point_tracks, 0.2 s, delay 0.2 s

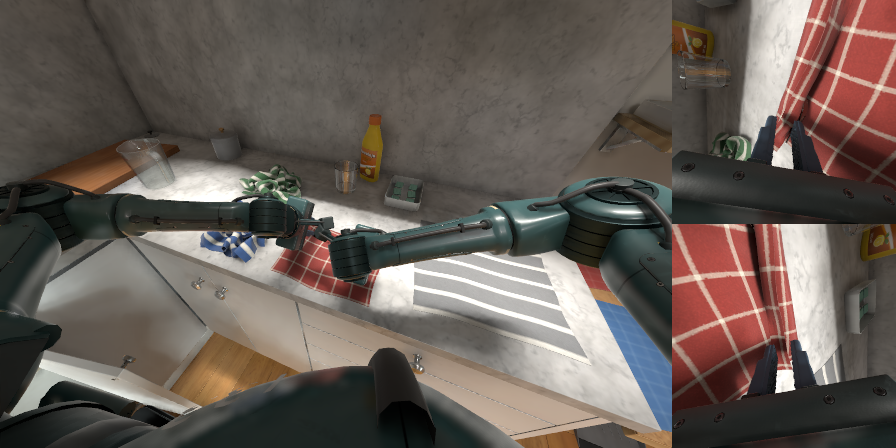R 78 69 542, 27 9 96, 28 -96 1, 18. L -65 8 590, 25 9 96, -27 96 -2, 20. Base. Head 12 42. Camera 1359, 0 -74 -67
0: (359.1, 253.5, 0.427)
1: (365.1, 258.9, 0.542)
2: (369.4, 243.8, 0.542)
10: (289.7, 221.7, 0.474)
11: (308.2, 233.2, 0.589)
12: (312.2, 218.7, 0.590)
base: (0.000, 0.000, 0.000)
head: (0.209, 0.733)

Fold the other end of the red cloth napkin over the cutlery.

0: (358.3, 254.4, 0.423)
1: (364.3, 260.4, 0.538)
2: (369.1, 243.8, 0.539)
10: (288.3, 222.2, 0.468)
11: (307.1, 233.8, 0.584)
12: (311.4, 218.4, 0.584)
base: (0.000, 0.000, 0.001)
head: (0.211, 0.733)
